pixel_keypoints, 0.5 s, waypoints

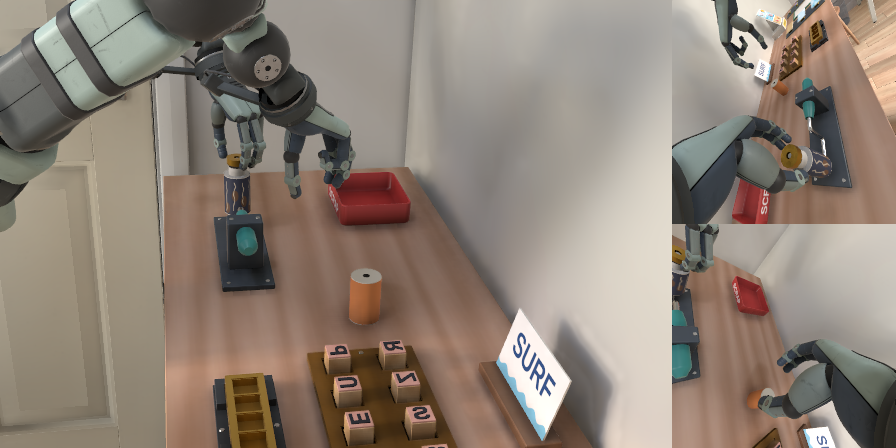R -26 -50 1084, -3 90 43, 74 -27 62, 45, tips 13 10 104, 20 68 105, 5 68 105, -9 34 55. L -147 -98 1309, -4 90 43, -72 -32 61, 40, tips 13 -13 104, 20 -66 105, 5 -66 105, -8 -34 55. Base. Camera 1415, 3 -90 -43

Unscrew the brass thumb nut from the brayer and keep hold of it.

R480295499459447501497429498t500500500i500500500m500499500r500500500 L399278501405389503396406499t500494500i500505500m500507500r500500500 B500500500
